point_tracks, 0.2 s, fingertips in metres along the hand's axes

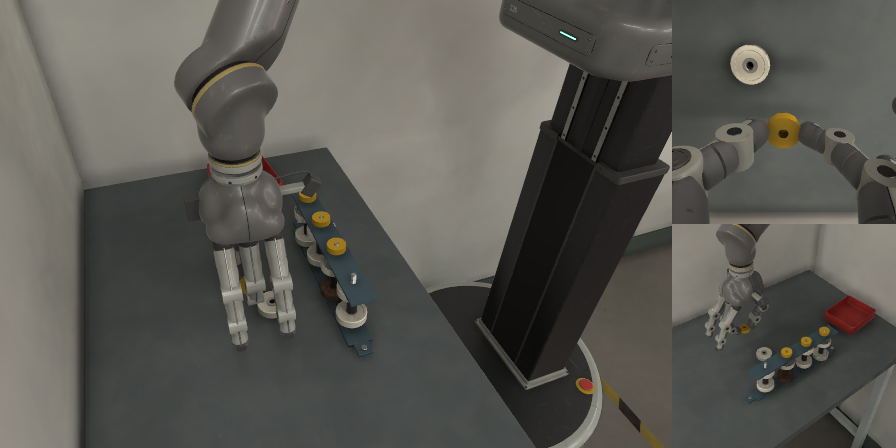R -120 75 705, -2 77 64, 31 61 -73, 22, tips 0 -24 175, 30 95 176, 0 21 177, -30 95 176. Base. Camera 629, 2 -77 -63
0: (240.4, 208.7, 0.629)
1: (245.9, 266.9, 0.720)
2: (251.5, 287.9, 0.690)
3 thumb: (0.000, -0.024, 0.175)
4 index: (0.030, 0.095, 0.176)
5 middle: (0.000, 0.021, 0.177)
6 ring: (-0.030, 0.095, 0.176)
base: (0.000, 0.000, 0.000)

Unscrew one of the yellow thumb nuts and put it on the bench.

0: (222.9, 228.8, 0.645)
1: (235.1, 286.6, 0.732)
2: (230.5, 300.8, 0.711)
3 thumb: (0.000, -0.013, 0.172)
4 index: (0.030, 0.094, 0.176)
5 middle: (0.000, 0.005, 0.171)
